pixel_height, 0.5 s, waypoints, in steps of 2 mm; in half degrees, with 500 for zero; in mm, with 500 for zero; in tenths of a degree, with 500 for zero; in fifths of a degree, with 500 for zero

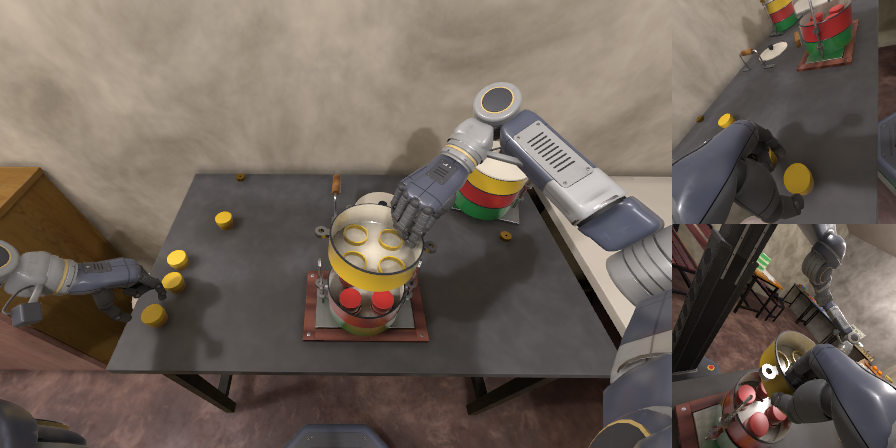R 135 418 319, -22 95 -20, -72 -30 -62, 0, tips 18 42 124, 21 55 126, 4 50 123, -12 47 121, -27 50 109. L -382 570 264, 12 98 -14, -75 0 -66, 35, tips 15 -12 124, 15 -80 125, 6 -44 74, -10 -40 66, -22 -39 60. Base. Head 0 50. Camera 1416, 0 77 64, 100 0 0

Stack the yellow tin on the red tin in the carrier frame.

R410237496501498501500t496539475i497471485m501494496r501495497l500497499 L143305423500500500501t500501500i500500500m500500499l500500500 B500500500 E500500
